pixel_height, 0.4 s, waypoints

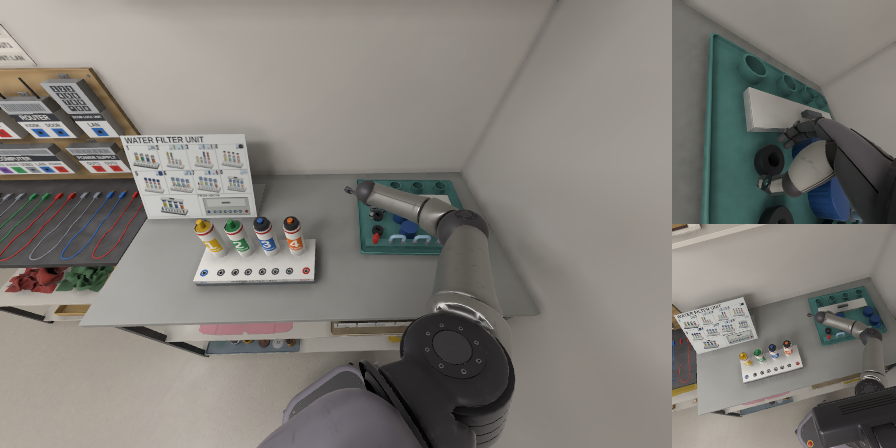R 159 641 560, 0 100 0, 77 0 64, 49, tips 12 9 104, 20 70 105, 5 71 105, -8 34 55. Base. Head -31 52. Camera 674, 0 79 62, 100 0 0

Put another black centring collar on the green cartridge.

R377213024500500500495t500505500i500495500m500496500r500500500 B500500500
